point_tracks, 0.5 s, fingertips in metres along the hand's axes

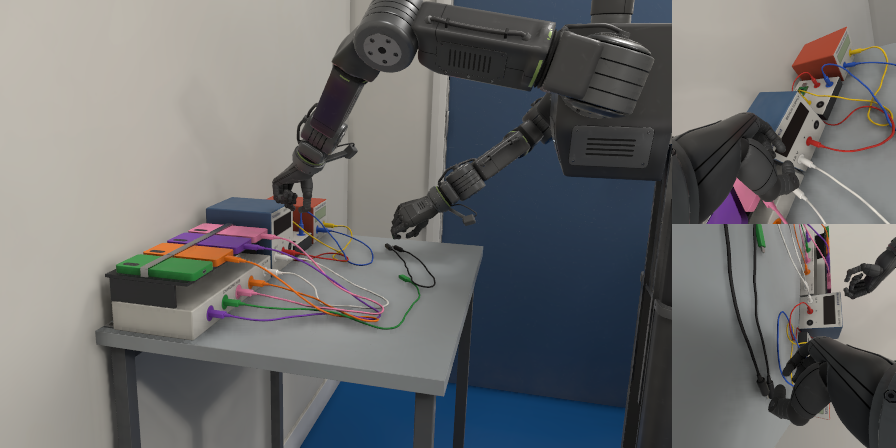R 157 33 1544, -34 64 69, -86 8 -50, 7, tips 15 26 90, 15 53 92, 6 36 62, -9 34 55, -18 33 50. L -81 -22 1324, -1 97 24, 69 18 -70, 7, tips 15 -26 90, 15 -53 92, 5 -37 62, -8 -34 55, -18 -33 50. Base. Camera 1255, 1 -97 -24
0: (422.5, 203.6, 1.461)
1: (405.1, 236.4, 1.550)
2: (396.1, 237.4, 1.537)
3 thumb: (0.015, 0.026, 0.090)
4 index: (0.015, 0.053, 0.092)
5 middle: (0.006, 0.036, 0.062)
6 ring: (-0.009, 0.034, 0.055)
7 little: (-0.018, 0.033, 0.050)
10: (295.0, 153.6, 1.295)
11: (299.4, 213.2, 1.314)
12: (291.1, 211.0, 1.333)
13 thumb: (0.015, -0.026, 0.090)
14 index: (0.015, -0.053, 0.092)
15 middle: (0.005, -0.037, 0.062)
16 ring: (-0.008, -0.034, 0.055)
17 little: (-0.018, -0.033, 0.050)
base: (0.000, 0.000, 0.000)

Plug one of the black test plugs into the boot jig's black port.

0: (421.5, 216.9, 1.468)
1: (405.1, 248.7, 1.558)
2: (395.9, 249.7, 1.545)
3 thumb: (0.014, 0.026, 0.091)
4 index: (0.014, 0.054, 0.092)
7 little: (-0.018, 0.033, 0.049)
10: (295.0, 153.7, 1.295)
11: (299.3, 213.2, 1.314)
12: (291.1, 211.1, 1.333)
14 index: (0.015, -0.054, 0.091)
